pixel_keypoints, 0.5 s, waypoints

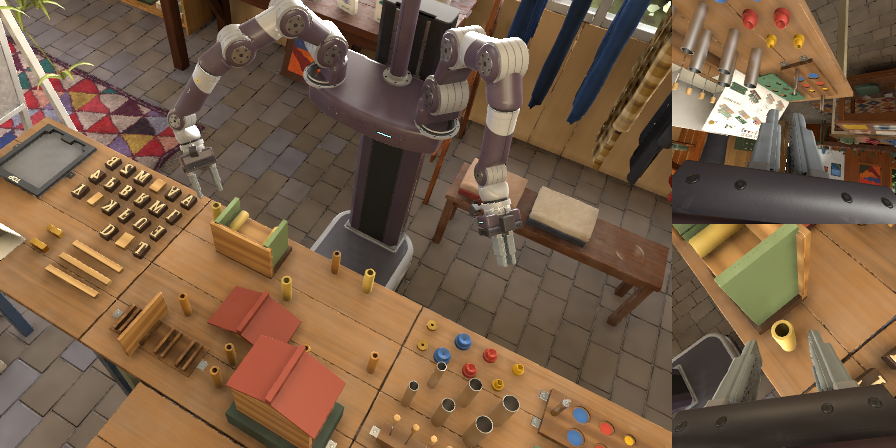R -381 -101 1579, 29 91 29, -86 38 -35, 52. L 426 91 1309, 21 97 9, 95 -22 23, 14. Base. Camera 1352, 6 -60 -80

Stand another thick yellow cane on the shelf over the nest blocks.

R366416509390465509369478509 L660483500674550500662555500
